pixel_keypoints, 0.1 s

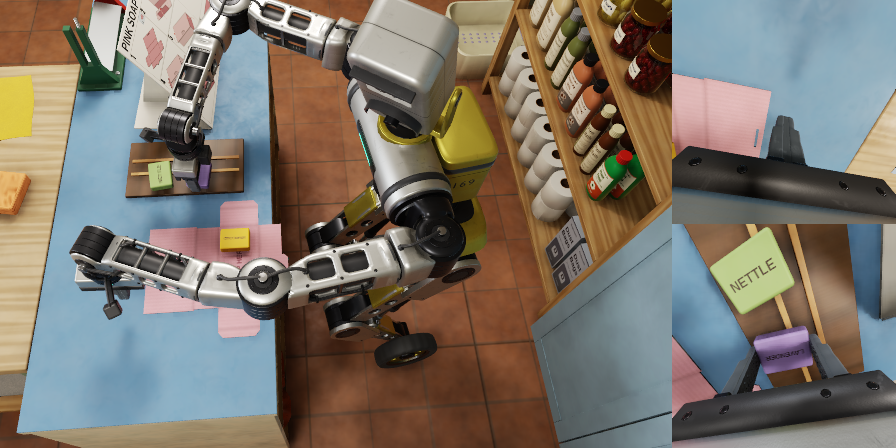R -319 -117 1276, -4 35 94, 6 -93 35, 63. L -420 136 1095, -11 46 88, -99 1 -13, 0. Base. Camera 1121, 3 -46 -89

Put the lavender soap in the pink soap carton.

R349378485358438488362394486 L273566500 B500500500
